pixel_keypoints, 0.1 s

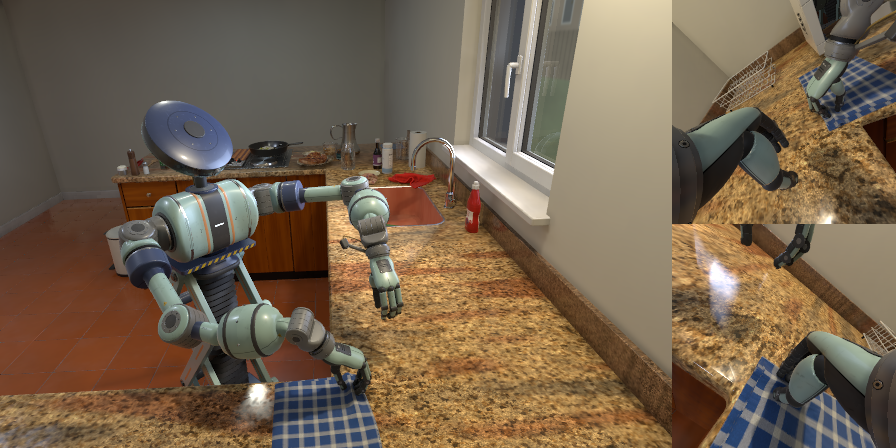R 34 387 1006, 6 92 39, 99 -9 8, 15, tips 15 32 125, 21 61 126, 4 62 125, -12 61 122. L 121 226 1101, 4 93 37, -28 -34 90, 39, tips 15 -20 124, 21 -74 125, 4 -74 125, -12 -75 122. Camera 771, -3 -92 -39

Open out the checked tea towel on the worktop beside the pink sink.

R511678500509738501517736500t500505500i500492499m500495500r500495500 L544565500540616503550635496t500500500i500500500m500500500r500500500
